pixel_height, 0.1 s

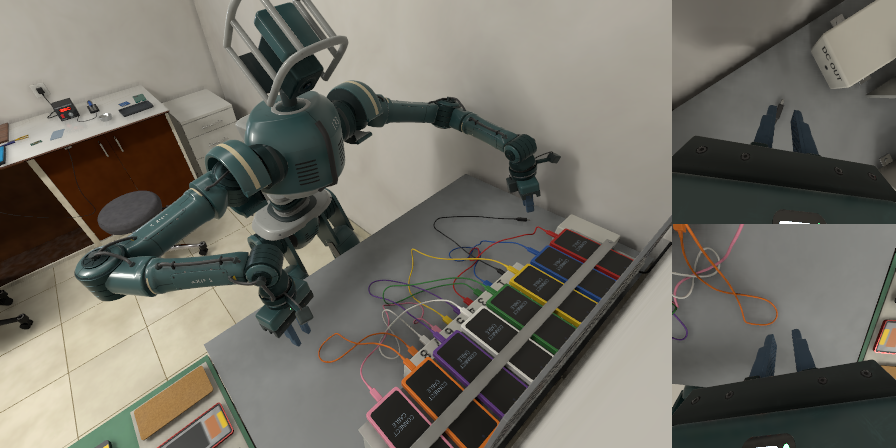R -145 646 379, 14 99 -9, -57 1 -82, 23. L 515 698 800, 34 94 -3, -11 0 -99, 22. Base. Camera 766, -7 66 74, 99 10 0

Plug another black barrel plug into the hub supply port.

R299333120 L527205059501500500500
